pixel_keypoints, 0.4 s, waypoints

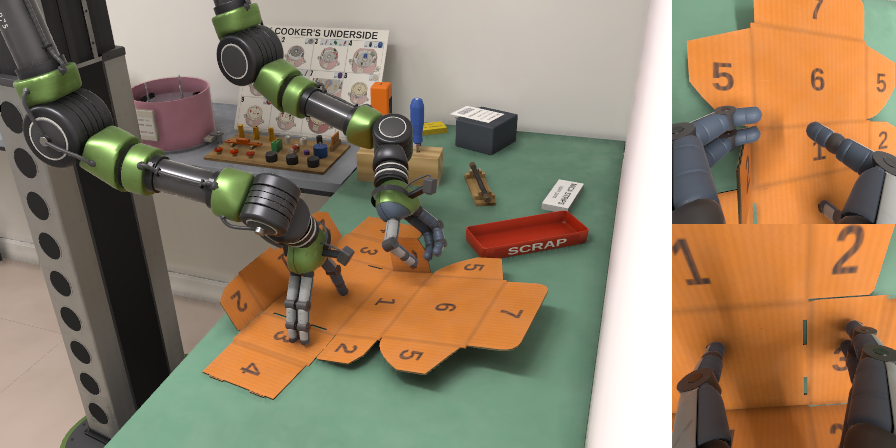R -25 145 1151, 17 91 39, -48 42 -77, 126, tips 0 -77 145, 12 74 147, -12 72 147. L 153 66 1180, 42 90 -8, -63 23 -74, 44, tips 0 31 129, 12 -30 131, -12 -31 131. Base. Camera 696, -5 -88 -48

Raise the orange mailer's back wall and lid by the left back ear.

R466539512502608503460667508t500514505i500500500m500488504 L541447511563542503583531499t500500500i500500500m500502499 B500500500
